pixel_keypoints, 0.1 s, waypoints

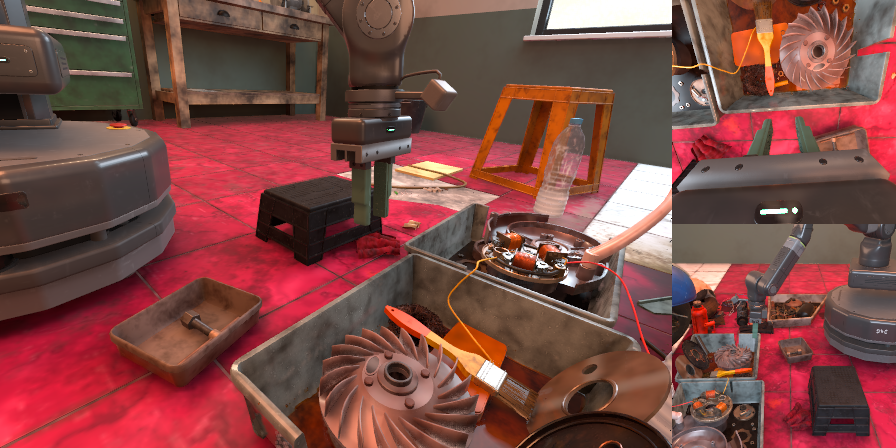R 48 -17 458, 1 94 33, -65 26 -71, 33. Camera 378, 5 -92 -39

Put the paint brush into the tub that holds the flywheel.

done
